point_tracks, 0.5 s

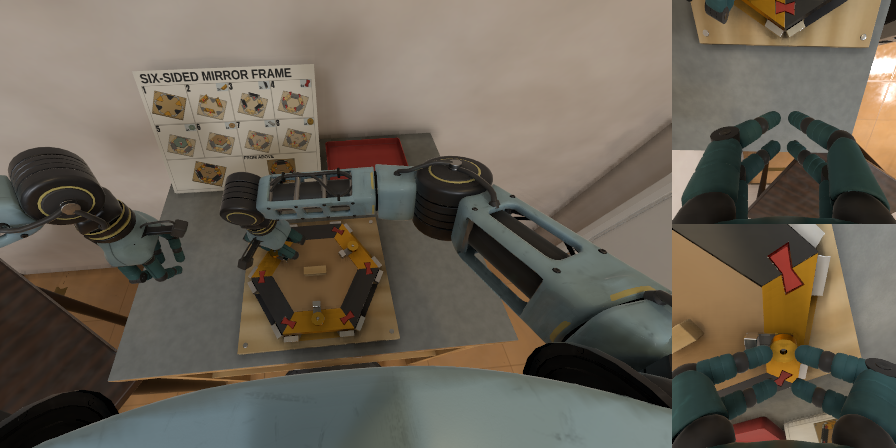R -133 51 614, 6 40 91, -93 -32 20, 18, tips 18 -17 108, 19 17 108, -19 15 107, -19 -14 107. L -313 73 481, 0 53 85, 10 85 -52, 7, tips 19 12 131, 19 -11 131, -19 -12 131, -19 11 131. Base. Head -5 58. Camera 588, 0 -53 -85
0: (263.3, 224.2, 0.505)
1: (286.1, 247.2, 0.610)
2: (271.9, 241.8, 0.618)
3: (0.018, -0.017, 0.108)
4: (0.019, 0.017, 0.108)
5: (-0.019, 0.015, 0.107)
6: (-0.019, -0.014, 0.107)
10: (120.7, 229.9, 0.379)
11: (164.4, 269.4, 0.474)
12: (167.9, 255.9, 0.488)
13: (0.019, 0.012, 0.131)
14: (0.019, -0.011, 0.131)
15: (-0.019, -0.012, 0.131)
16: (-0.019, 0.011, 0.131)
base: (0.000, 0.000, 0.000)
head: (-0.088, 1.012)

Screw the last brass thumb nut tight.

0: (264.0, 225.7, 0.506)
1: (282.9, 257.3, 0.599)
2: (284.7, 248.3, 0.612)
3: (0.018, -0.016, 0.108)
4: (0.019, 0.014, 0.106)
10: (120.8, 229.6, 0.380)
11: (164.4, 269.2, 0.474)
12: (167.9, 255.6, 0.489)
14: (0.019, -0.012, 0.131)
16: (-0.019, 0.012, 0.131)
